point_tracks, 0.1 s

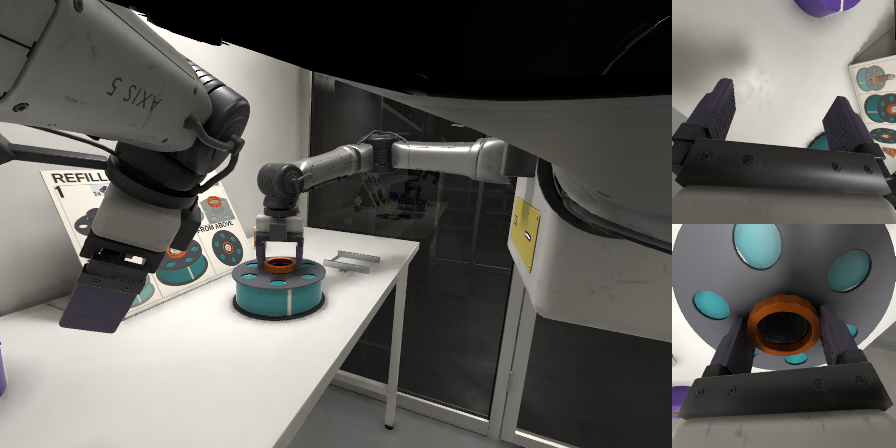R -121 81 685, -4 98 19, 100 3 5, 69. L -215 48 298, -56 78 26, -36 -52 78, 94. Base. Camera 304, 4 -98 -19
0: (279.8, 205.5, 0.662)
1: (258.6, 259.9, 0.683)
2: (299.9, 261.0, 0.687)
10: (159.3, 168.0, 0.266)
11: (116.8, 239.9, 0.342)
12: (91.5, 319.6, 0.253)
base: (0.000, 0.000, 0.000)

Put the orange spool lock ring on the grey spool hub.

0: (279.6, 205.9, 0.663)
1: (262.8, 258.9, 0.695)
2: (296.8, 262.5, 0.678)
10: (159.0, 168.0, 0.266)
11: (116.5, 239.8, 0.342)
12: (91.2, 319.5, 0.253)
